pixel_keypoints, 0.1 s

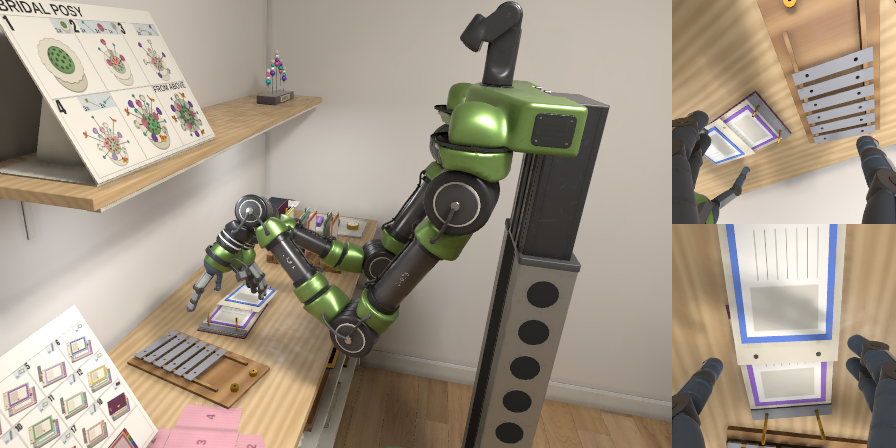R -276 188 1401, -6 94 34, 98 13 -17, 119, tips 0 -69 145, 12 68 147, -12 68 147. L -270 172 1167, -14 83 54, -79 23 -56, 126, tips 0 79 143, 12 -77 144, -12 -77 144. Base. Camera 760, 6 -93 -36

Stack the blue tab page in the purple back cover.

R405539507382591508430602506t500485495i500515495m500515495 L386556498356632493411601499t500500500i500499500m500500500 B500500500
